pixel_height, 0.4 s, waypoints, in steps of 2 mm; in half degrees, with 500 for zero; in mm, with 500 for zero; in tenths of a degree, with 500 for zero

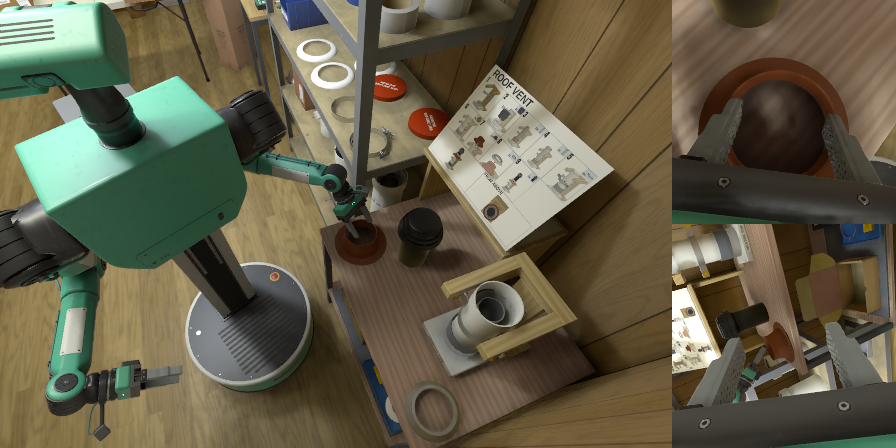R -402 890 155, 87 44 24, -43 90 -8, 68. L 79 990 647, 45 81 -37, -62 0 -78, 68. Base. Camera 1813, -1 83 55, 100 1 0

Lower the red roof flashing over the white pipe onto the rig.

R174374461 L361226411500500501500
